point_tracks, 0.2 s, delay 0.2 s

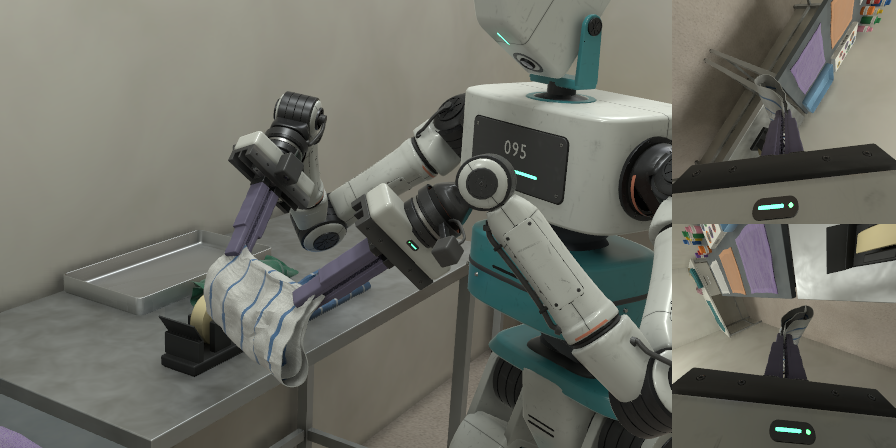R -135 38 1311, -30 79 -53, 60 59 54, 4. L -35 91 1143, -79 53 30, -60 -59 -53, 3. Base. Camera 1446, 3 -96 -28
0: (267.0, 183.2, 1.374)
1: (231.9, 245.4, 1.304)
2: (243.1, 255.2, 1.317)
10: (386.1, 245.7, 1.107)
11: (299.7, 292.9, 1.137)
12: (311.8, 303.6, 1.149)
base: (0.000, 0.000, 0.000)

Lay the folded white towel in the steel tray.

0: (267.6, 182.9, 1.374)
1: (232.8, 245.3, 1.305)
2: (243.3, 254.5, 1.317)
10: (386.8, 245.3, 1.107)
11: (301.0, 292.9, 1.137)
12: (311.7, 302.5, 1.149)
base: (0.044, 0.000, 0.000)
